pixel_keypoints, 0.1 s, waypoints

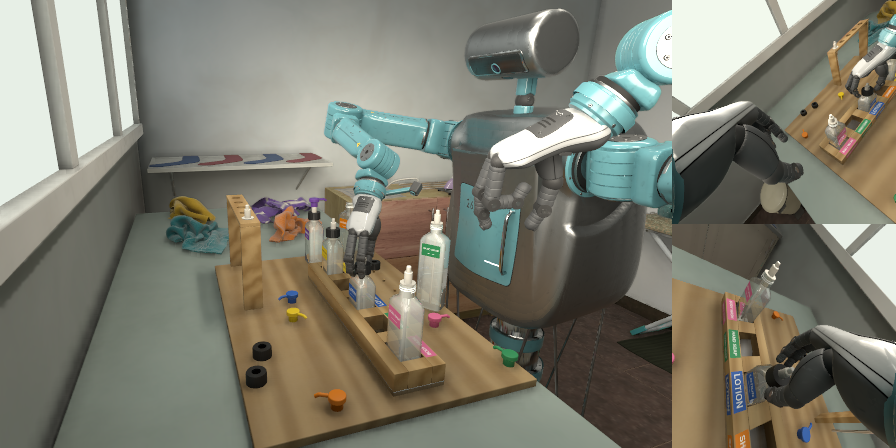R 53 83 839, -3 96 29, -42 25 -87, 42, tips 15 19 124, 24 75 125, 6 75 125. L 210 -6 515, -2 88 47, 100 1 3, 25, tips 15 -19 124, 15 -74 125, 7 -44 74. Base. Camera 447, 2 -96 -28

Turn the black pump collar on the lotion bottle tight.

R526473499525552505525571492t500500500i500501500m500501500 L695345498687492499654491500t500500500i500500500m500500499 B500499500
